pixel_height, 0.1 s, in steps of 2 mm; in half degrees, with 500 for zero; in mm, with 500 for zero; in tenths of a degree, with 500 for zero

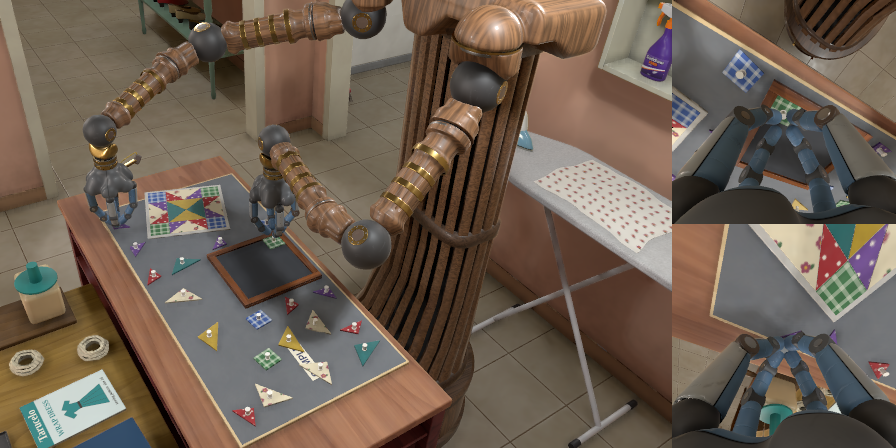R -556 1137 1466, 0 100 0, 25 0 -97, 5, tips 0 -12 179, 13 0 179, 0 13 179, -12 0 178. L -110 1129 1446, 0 100 0, 95 0 32, 18, tips 0 19 179, 18 0 178, 0 -18 179, -18 0 178. Base. Camera 2078, 3 61 79, 100 -6 0

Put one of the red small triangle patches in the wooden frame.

R120215477500493500495t500508496i489500494m500488494r510500494 L275226481500501500500i501500499m500499499r499500499 B500500500
